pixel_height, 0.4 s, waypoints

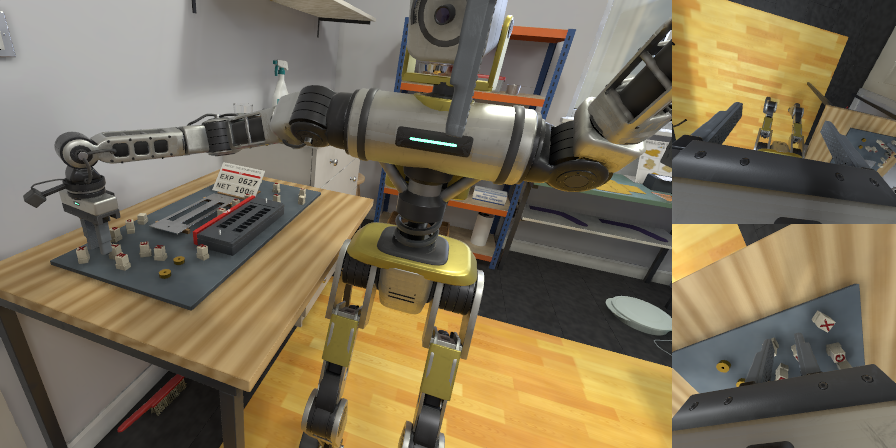R -476 420 666, 0 100 0, -90 0 43, 30. L 137 28 208, 0 100 0, -95 0 31, 110. Base. Camera 491, 4 43 90, 100 -9 0

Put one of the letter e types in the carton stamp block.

R118244072500476501500 L565129464 B500500500
